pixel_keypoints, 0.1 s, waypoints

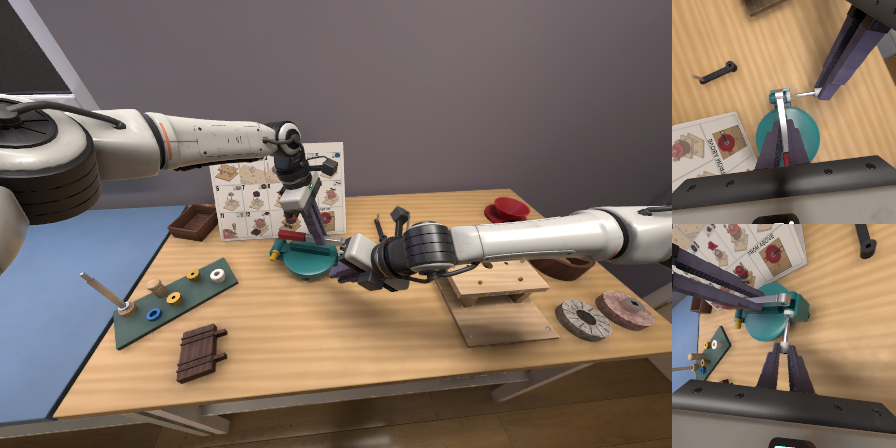R 6 120 525, -48 33 81, 81 52 26, 15. L -39 35 579, 25 75 61, -18 66 -73, 12. Base. Camera 519, 0 -74 -67

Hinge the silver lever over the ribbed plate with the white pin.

R532560500499571503506578495 L469462500483523508485514493 B500500500
